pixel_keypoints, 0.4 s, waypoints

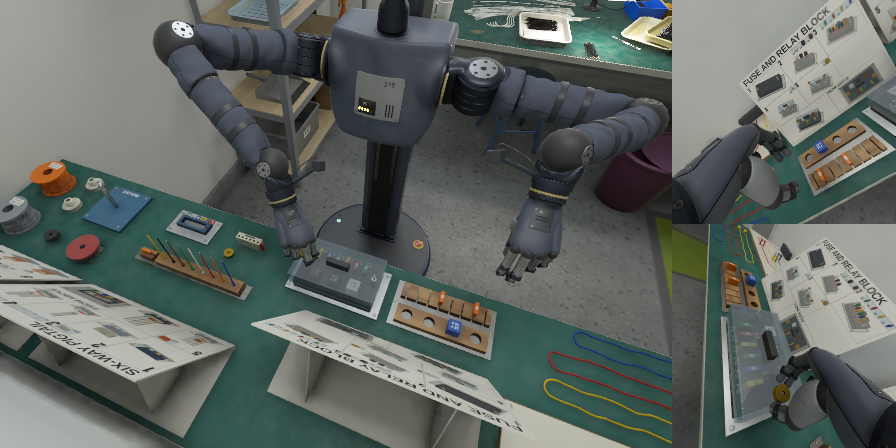R -74 65 846, 1 62 79, 45 70 -56, 28, tips 15 25 125, 24 68 125, 6 68 125, -10 40 66, -22 39 60. L 329 72 680, 2 62 79, 37 -73 57, 34, tips 15 -22 124, 24 -71 126, 6 -71 125, -10 -41 66, -21 -39 59. Base. Camera 796, -2 -62 -79

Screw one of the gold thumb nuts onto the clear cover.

R465492499466530497472548502t500506499i500496500m500494500r500500500l500500500 L695498500670537502667574497t500500500i500500500m500500500r500500499l500500499 B500500500
